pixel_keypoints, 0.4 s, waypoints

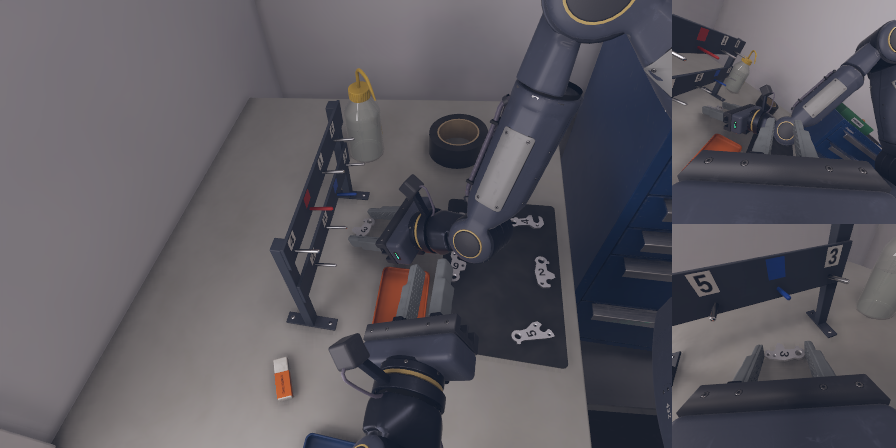R 54 6 753, -67 -3 74, 53 -72 45, 58. L 111 59 492, 28 -74 61, 73 -25 -64, 26. Camera 631, -15 -61 -78

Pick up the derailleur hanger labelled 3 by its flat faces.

R614496485541531445545475442 L575719501
